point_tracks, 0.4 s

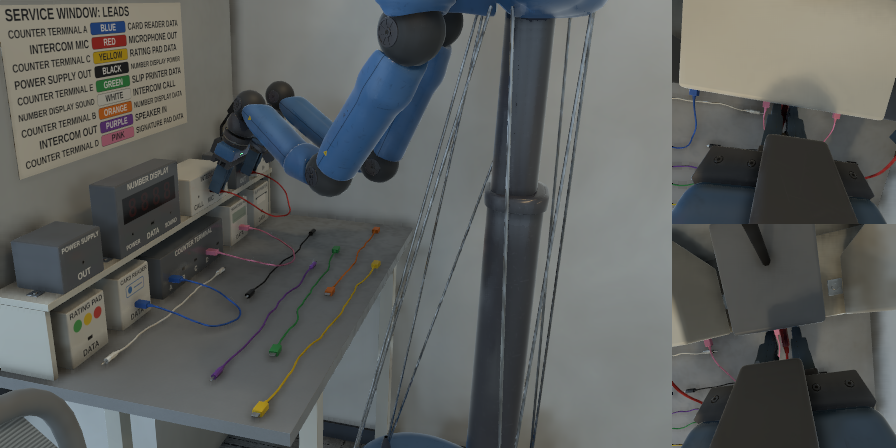R -237 -151 1857, -41 82 40, 29 -31 91, 22. L -293 -94 1679, -41 81 41, 29 -31 91, 10. Base. Camera 655, 1 -95 -32
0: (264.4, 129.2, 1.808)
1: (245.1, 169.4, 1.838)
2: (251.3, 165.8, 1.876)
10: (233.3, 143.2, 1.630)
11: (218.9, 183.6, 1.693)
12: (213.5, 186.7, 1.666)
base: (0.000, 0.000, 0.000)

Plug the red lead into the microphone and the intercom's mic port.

0: (265.0, 128.9, 1.807)
1: (245.7, 169.1, 1.837)
2: (251.9, 165.5, 1.875)
10: (234.1, 143.0, 1.630)
11: (220.7, 182.8, 1.698)
12: (213.2, 187.1, 1.660)
base: (-0.001, 0.000, 0.000)
